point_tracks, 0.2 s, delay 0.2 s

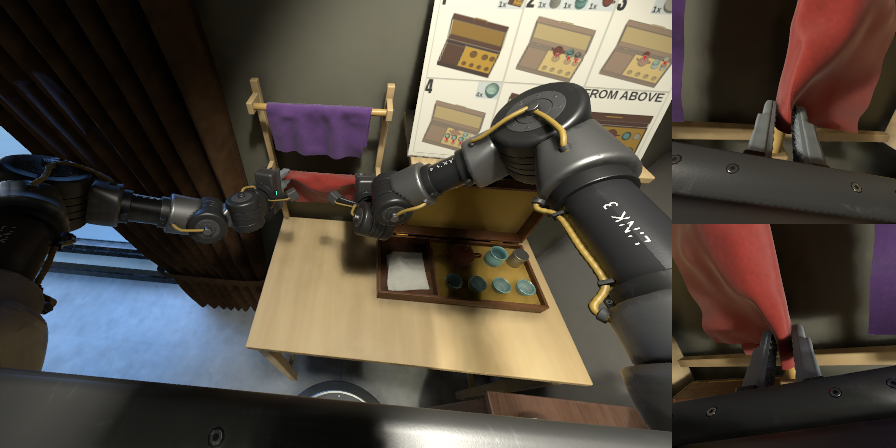R 65 -122 714, -8 -56 82, 3 -83 -56, 17. L -147 -139 726, 27 -54 80, -3 83 56, 17. Base. Head 5 52. Camera 758, 0 -62 -78
0: (365.4, 200.8, 0.615)
1: (357.2, 186.1, 0.724)
2: (358.2, 174.0, 0.703)
10: (264.2, 193.5, 0.630)
11: (285.1, 181.2, 0.737)
12: (284.0, 169.2, 0.716)
base: (0.000, 0.000, 0.000)
head: (0.079, 0.899)

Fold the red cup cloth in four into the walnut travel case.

0: (365.6, 201.3, 0.610)
1: (357.3, 185.8, 0.718)
2: (358.2, 174.5, 0.699)
10: (263.2, 194.2, 0.626)
11: (284.3, 181.5, 0.732)
12: (283.3, 169.8, 0.712)
head: (0.078, 0.898)
